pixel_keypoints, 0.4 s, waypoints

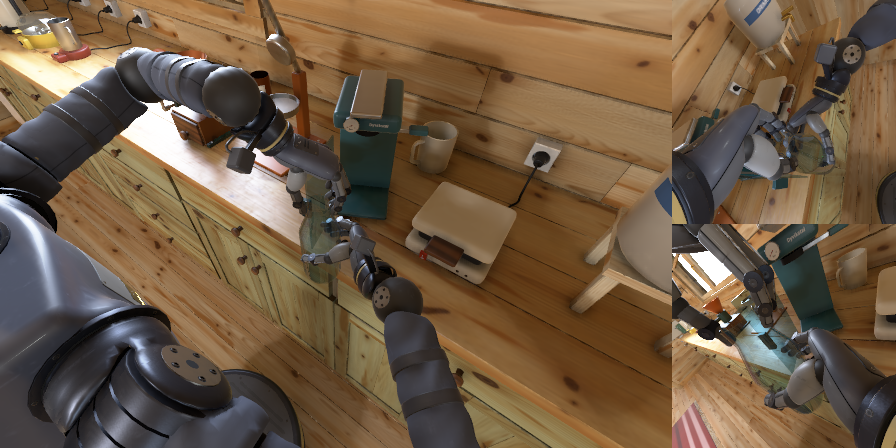R -34 33 641, -82 1 57, 41 -68 60, 72, tips 15 0 124, 21 86 125, 4 88 125, -12 93 122, -28 84 110. L -29 -29 565, 1 66 75, -100 5 -4, 35, tips 15 -20 124, 21 -71 126, 4 -69 125, -12 -64 122, -28 -65 109. Camera 630, 0 -66 -75

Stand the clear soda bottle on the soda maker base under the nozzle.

R536526500473544508490504492t500520500i500489500m500494499r500496500l500500500 L479386499469473499497472499t499501500i500499500m500499500r500500500l500500500
